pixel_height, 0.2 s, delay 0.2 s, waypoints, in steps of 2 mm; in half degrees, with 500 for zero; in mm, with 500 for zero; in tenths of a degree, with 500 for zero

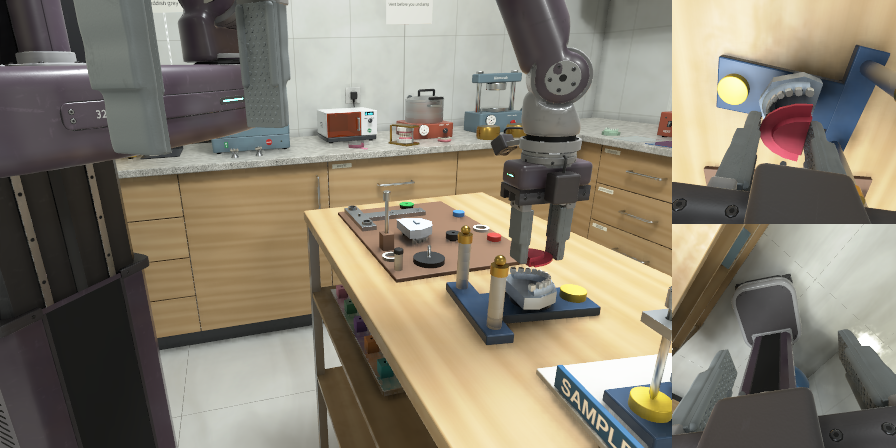R -69 22 255, 0 100 0, -44 0 -90, 94. L 265 239 556, 1 100 0, -99 1 -13, 41. Base. Camera 1187, -1 33 95, 100 3 0

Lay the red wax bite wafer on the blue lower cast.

R213115583500500500500 L537252473500504500495 B500500500
